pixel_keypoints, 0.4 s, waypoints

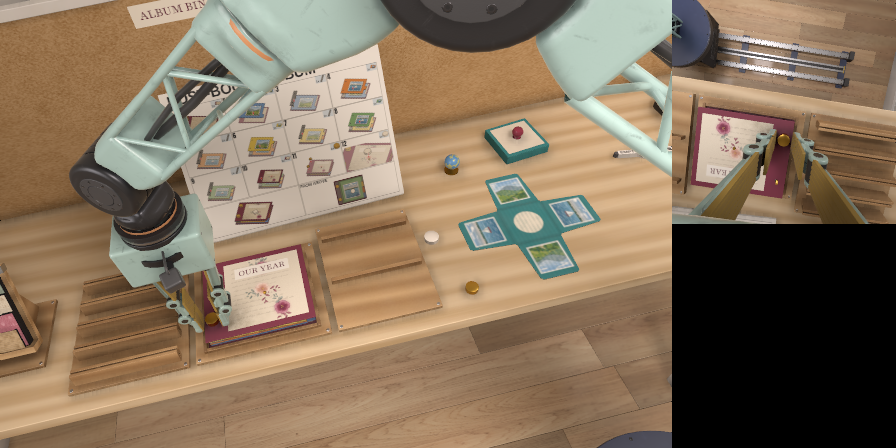R -214 151 856, 11 64 76, -97 24 -6, 31. Base. Camera 778, -11 -64 -76

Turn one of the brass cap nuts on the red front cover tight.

R349572500379629501367636499 B500500500
